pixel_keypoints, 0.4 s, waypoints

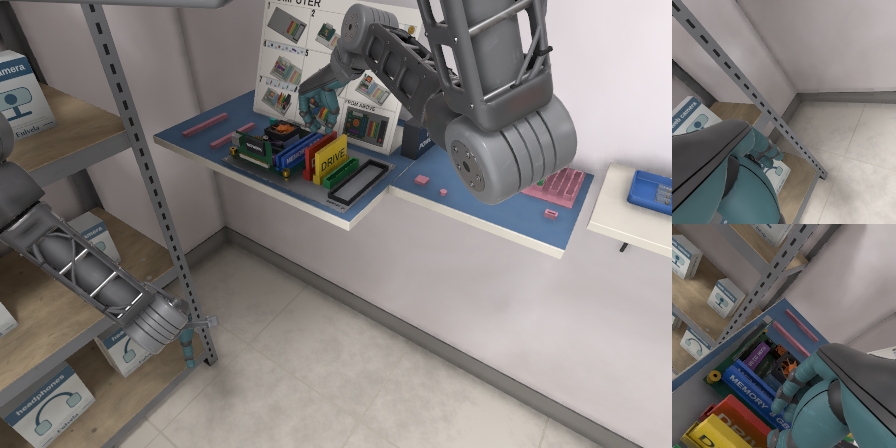R -29 -200 835, 7 70 71, -86 -32 40, 15, tips 15 32 124, 24 61 125, 7 62 125, -10 41 64. L -308 242 851, 0 77 64, 34 60 -72, 96, tips 15 12 123, 21 -106 124, 4 -106 125, -13 -107 122. Camera 1364, 0 -77 -64

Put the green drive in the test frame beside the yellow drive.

R482267498494354500482349497t500500500i500501500m500500500r500500502 L338615500
